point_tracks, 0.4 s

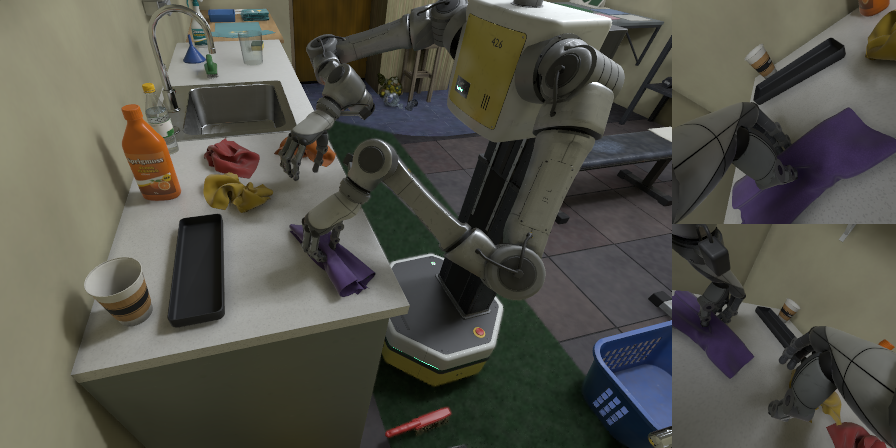R -77 -136 881, -17 83 53, -69 28 -67, 60, tips 12 13 134, 25 89 136, 6 89 135, -12 89 131. L -32 53 773, -3 75 66, 87 -30 38, 20, tips 14 -26 135, 25 -62 137, 7 -62 135, -12 -61 132. Base. Camera 1505, 3 -75 -66
0: (311.2, 123.5, 0.818)
1: (316.1, 167.0, 0.908)
2: (292.8, 172.6, 0.855)
3: (0.012, 0.013, 0.134)
4: (0.025, 0.089, 0.136)
5: (0.006, 0.089, 0.135)
6: (-0.012, 0.089, 0.131)
10: (320.9, 204.8, 0.694)
11: (328.6, 244.0, 0.781)
12: (312.8, 249.8, 0.766)
13: (0.014, -0.026, 0.135)
14: (0.025, -0.062, 0.137)
15: (0.007, -0.062, 0.135)
16: (-0.012, -0.061, 0.132)
base: (0.000, 0.000, 0.000)

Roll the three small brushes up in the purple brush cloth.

0: (311.2, 123.5, 0.818)
1: (316.1, 167.1, 0.908)
2: (292.8, 172.6, 0.855)
3: (0.013, 0.013, 0.134)
6: (-0.012, 0.088, 0.131)
10: (322.3, 197.0, 0.682)
11: (327.0, 238.7, 0.766)
12: (317.0, 242.3, 0.757)
13: (0.016, -0.045, 0.131)
14: (0.023, -0.051, 0.133)
15: (0.006, -0.058, 0.133)
16: (-0.012, -0.058, 0.131)
